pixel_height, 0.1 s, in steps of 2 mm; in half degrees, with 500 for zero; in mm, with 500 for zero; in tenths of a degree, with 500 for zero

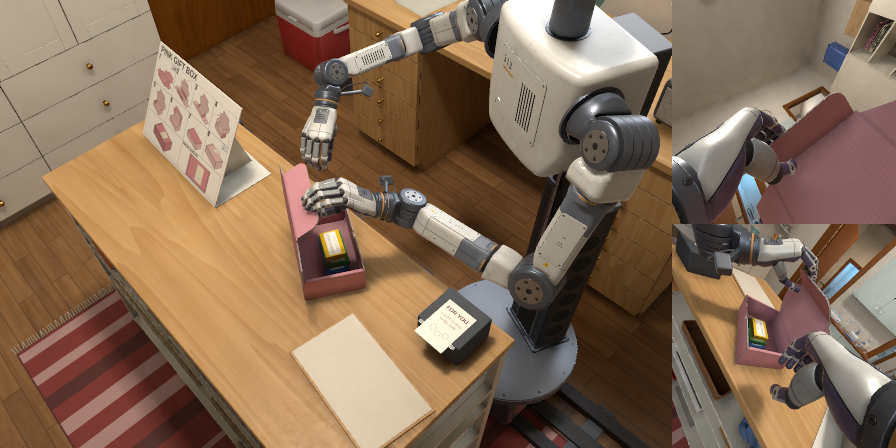R -107 1117 1146, -7 97 -25, -25 -26 -93, 34, tips 15 23 124, 21 71 125, 4 72 125, -12 71 122, -27 74 109. L -128 1023 911, -94 28 -19, 30 95 -6, 30, tips 15 -25 124, 20 -69 126, 3 -70 125, -13 -70 121, -27 -72 109. Base. Camera 2092, -6 77 64, 100 7 0

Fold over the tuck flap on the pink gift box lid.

R321159492496508494499i500500500m500500500r500500500l500500500 L323201538500501499502t500502500i501499500m501498500r500498500l500498500 B500500500
